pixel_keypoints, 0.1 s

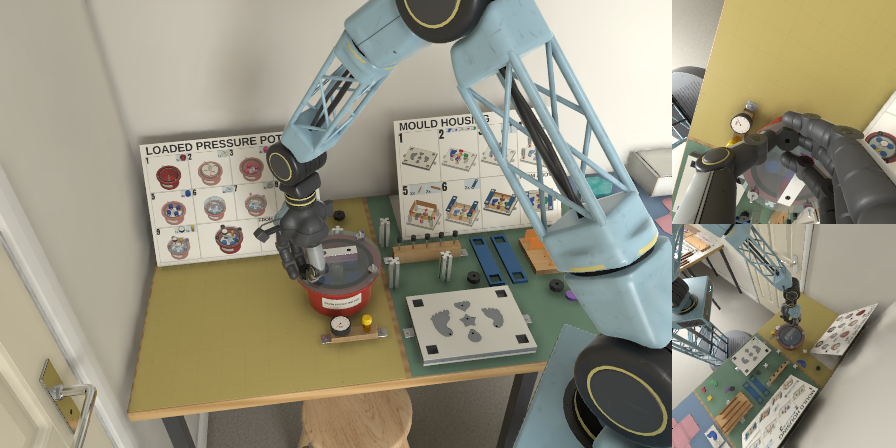R -60 93 1198, 4 77 64, -50 -54 68, 23, tips 0 -20 175, 30 6 174, 0 26 179, -30 6 174. Camera 974, -4 -77 -64

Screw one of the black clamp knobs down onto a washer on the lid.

R465501498471574501470559495t500518492i500500500m500475492r500500500
